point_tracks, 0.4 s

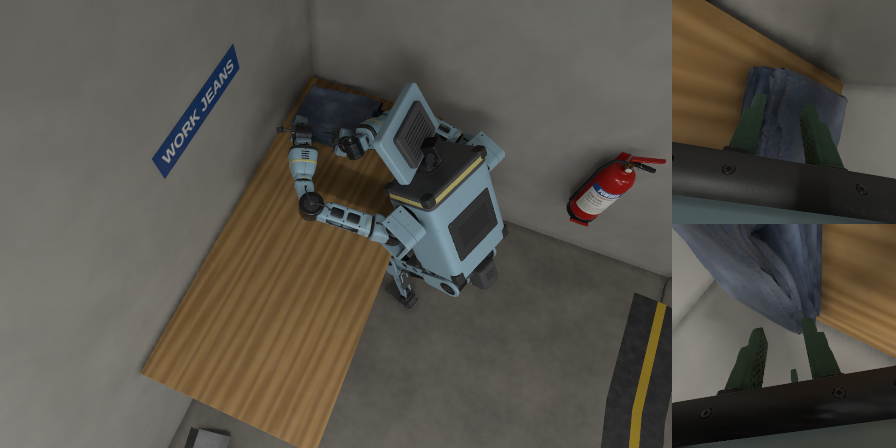R -7 -383 1962, -38 -39 84, -29 91 30, 34. L -178 -434 1982, -22 -34 92, 28 -92 -27, 34. Base. Camera 2562, 0 -43 -90
0: (344.1, 142.5, 1.861)
1: (335.1, 129.8, 1.954)
2: (331.6, 141.8, 1.970)
10: (298.7, 129.1, 1.872)
11: (296.5, 119.3, 1.975)
12: (293.3, 131.2, 1.989)
base: (0.000, 0.000, 0.000)

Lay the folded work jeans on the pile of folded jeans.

0: (344.2, 142.4, 1.861)
1: (335.2, 129.7, 1.953)
2: (331.6, 141.7, 1.970)
10: (298.8, 129.1, 1.872)
11: (296.5, 119.2, 1.974)
12: (293.4, 131.1, 1.989)
base: (-0.016, -0.003, 0.000)
